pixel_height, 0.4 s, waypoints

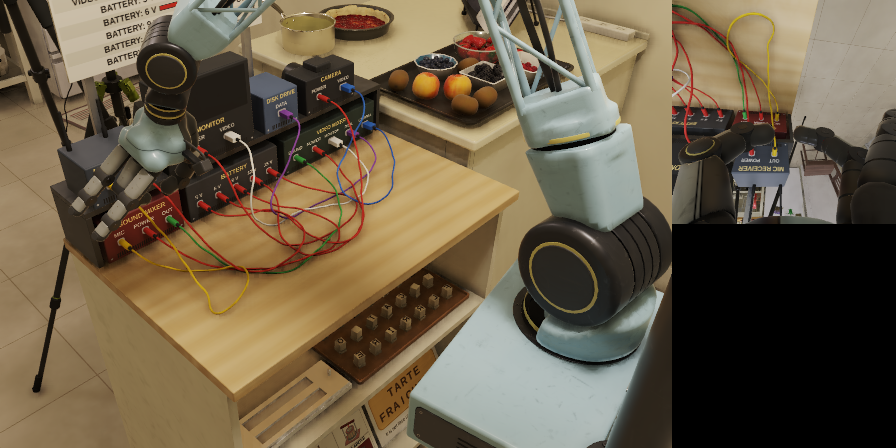R -302 603 916, -27 95 17, -65 -5 -76, 22, tips 0 -24 158, 30 125 157, 0 22 160, -30 125 157. Camera 832, 0 59 81, 100 0 0

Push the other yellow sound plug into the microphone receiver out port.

R168204232502501502508t500495500i500499500m500505500r500499500
